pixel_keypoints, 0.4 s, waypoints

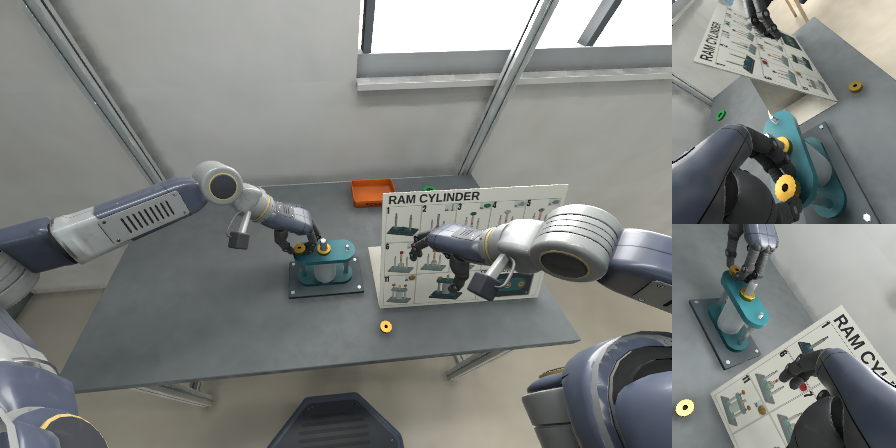R 193 91 506, 0 65 76, -57 -63 53, 76, tips 14 1 124, 23 93 126, 6 93 126, -10 40 66, -22 39 59. L -87 57 597, -1 64 77, -98 15 -14, 21, tips 16 -31 124, 24 -66 125, 6 -67 125, -10 -41 57, -22 -41 51. Base. Head -5 50. Camera 648, 0 -64 -77

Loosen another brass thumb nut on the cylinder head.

R618511501616595501578542501t500500500i500500500m500500500r500500500l500500500 L456483502458538498466530506t500484495i499504499m500508497r500498499l501502501 B500500501
